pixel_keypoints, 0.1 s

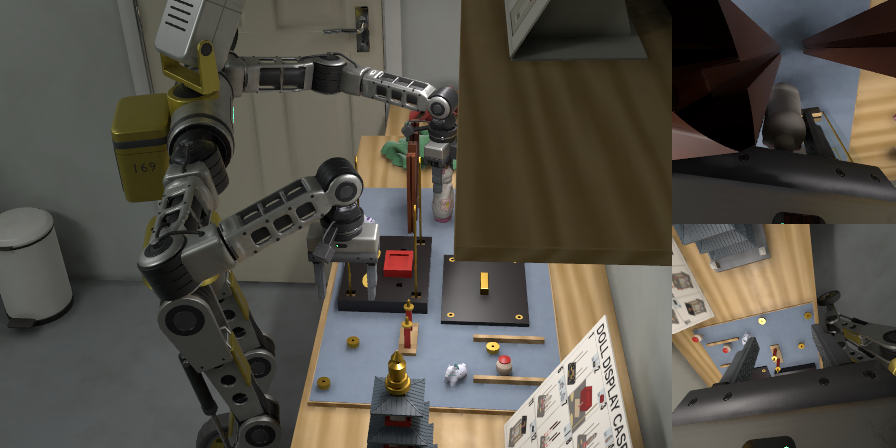R 18 111 1463, 6 84 54, -99 -2 14, 71. L 256 -100 2120, 6 84 54, 49 -49 72, 47. Base. Camera 1186, -6 -84 -54

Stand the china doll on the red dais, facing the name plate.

L605365498610424497599440499 B500500500
